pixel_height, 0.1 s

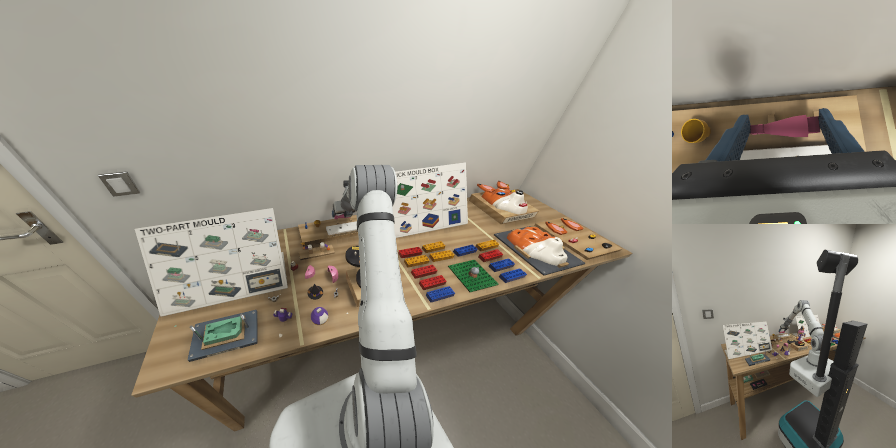R 31 636 864, -17 81 57, 96 1 27, 77. Base. Camera 715, 0 63 78, 100 0 0

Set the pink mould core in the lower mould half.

R336214103498500504495 B500500500
